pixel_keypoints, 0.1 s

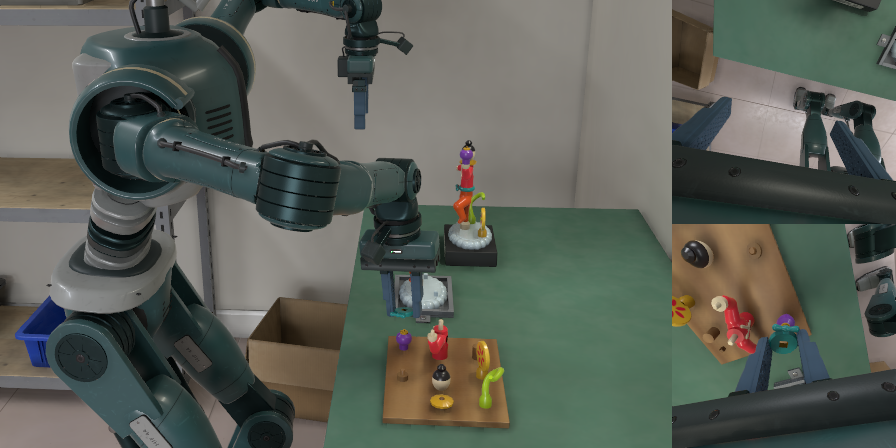R 103 127 1362, 10 91 40, -96 -2 28, 29. L 50 -213 1756, 1 93 37, -8 37 -93, 110. Base. Camera 702, -1 -93 -37

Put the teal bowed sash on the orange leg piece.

R562495515575601518563599514 L524245500 B500500500
